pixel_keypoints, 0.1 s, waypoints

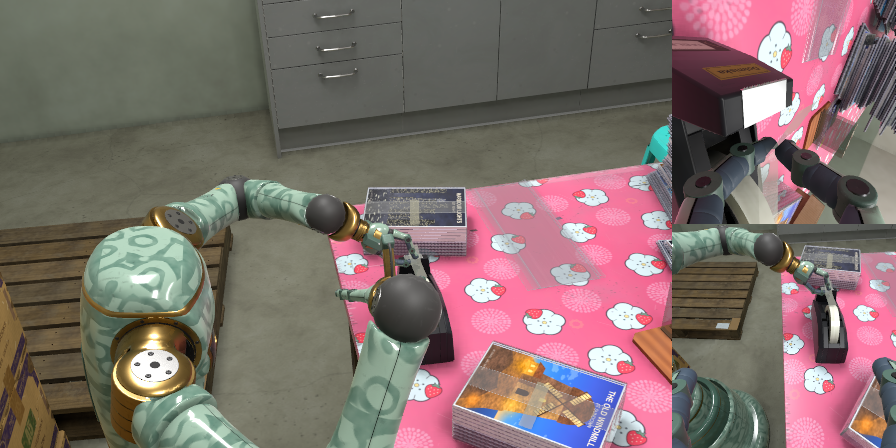R 54 75 910, -8 -4 100, 99 -16 7, 83, tips 0 -50 96, 0 49 97. L 134 55 1317, 88 42 24, 47 -83 -31, 0, tips 0 1 95, 0 -8 98. Camera 873, -7 -84 -54

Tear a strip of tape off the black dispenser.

R559612500501602500585581500 L515500500579536500573550500t500495498i500515493
